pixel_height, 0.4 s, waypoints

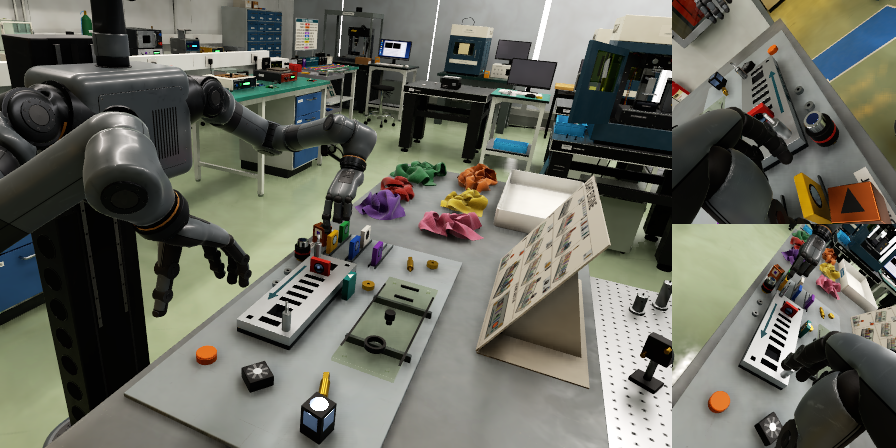R -171 360 562, -1 100 -1, 54 1 84, 96, tips 17 -13 122, 29 106 123, 6 107 125, -18 107 121. L 33 461 1054, 1 100 -1, 29 1 96, 36, tips 17 -11 123, 27 -81 125, 6 -44 75, -13 -41 66. Base. Camera 545, 3 40 92, 100 -7 0

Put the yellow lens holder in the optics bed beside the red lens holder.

R195288185t500500500i500500500m500500500r500500500 L334228070501500500501t500500500i500500500m500500500r500500500 B500500500
